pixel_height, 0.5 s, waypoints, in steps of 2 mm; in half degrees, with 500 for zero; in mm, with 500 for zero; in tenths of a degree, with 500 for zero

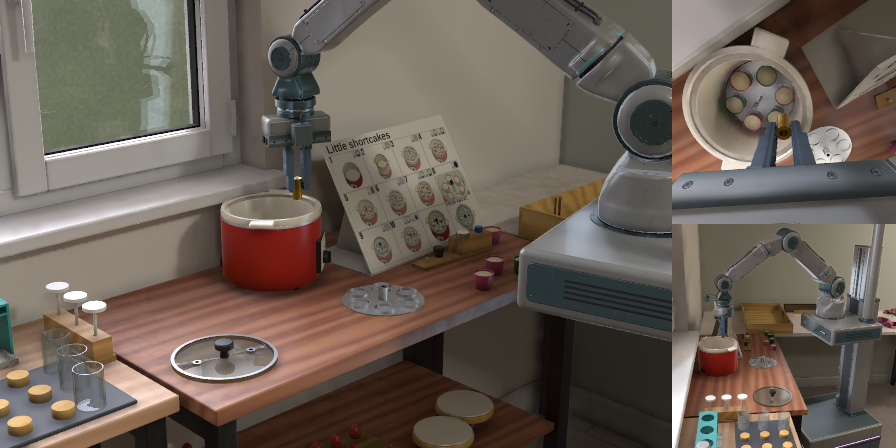R -69 488 1753, 1 100 1, 95 -1 32, 16. Base. Camera 1343, 0 31 95, 100 1 0

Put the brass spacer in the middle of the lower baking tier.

R271190422500499501498 B500500500
